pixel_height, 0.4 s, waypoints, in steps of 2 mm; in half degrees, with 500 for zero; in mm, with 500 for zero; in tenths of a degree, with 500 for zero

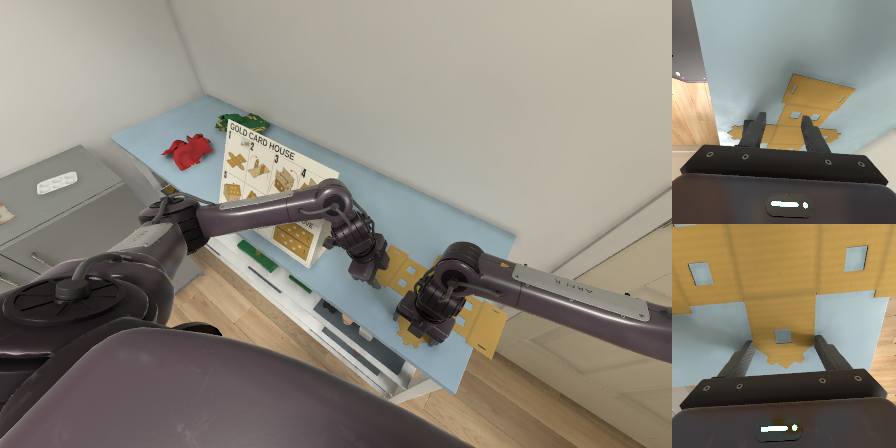R 195 659 189, 0 100 0, 78 0 -62, 87. L 114 599 307, 40 91 -1, 42 -18 89, 50. Base. Camera 1471, 0 78 62, 100 0 0

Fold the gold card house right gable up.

R412331405500496500497 L382276433494501495500 B500500500
